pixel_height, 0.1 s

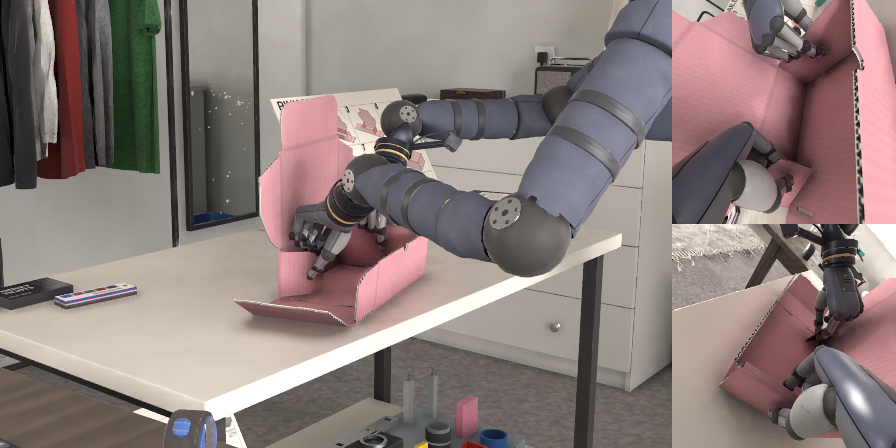R 79 367 1583, -2 100 3, -43 2 -90, 1, tips 16 32 125, 17 51 122, 7 45 58, -10 43 56, -22 42 51. L -37 374 1430, -39 91 11, 19 20 -96, 0, tips 15 -44 121, 16 -55 124, 6 -45 62, -10 -43 56, -22 -42 51. Base. Camera 413, 0 21 98, 100 0 0

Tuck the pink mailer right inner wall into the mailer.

R381259017498500497499t501517495i501498499m499500505r500500500l500500500 L314280026498500498500t505475487i506529484m500501501r500500500l500500500 B500500500
